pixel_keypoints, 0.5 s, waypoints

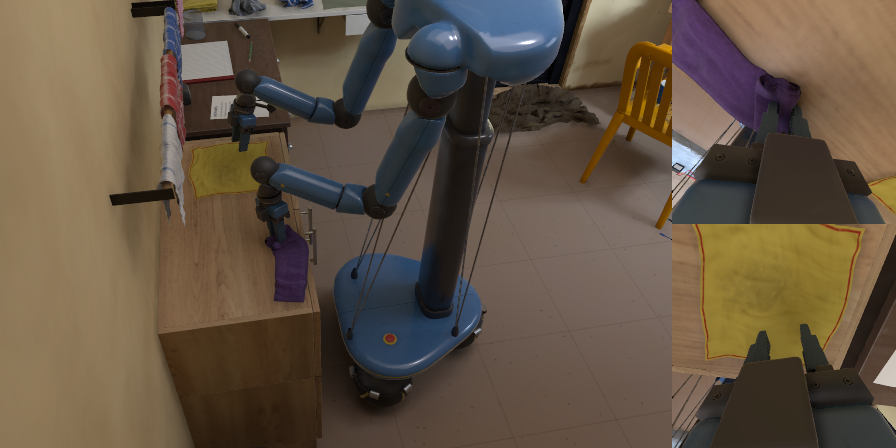R -311 -262 2016, -21 74 64, -50 -64 58, 45. L -169 30 1811, 10 78 61, -66 -40 63, 20. Base. Camera 2124, 1 -71 -71

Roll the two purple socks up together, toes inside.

R408330500 L436468498440515496446520501 B500500500
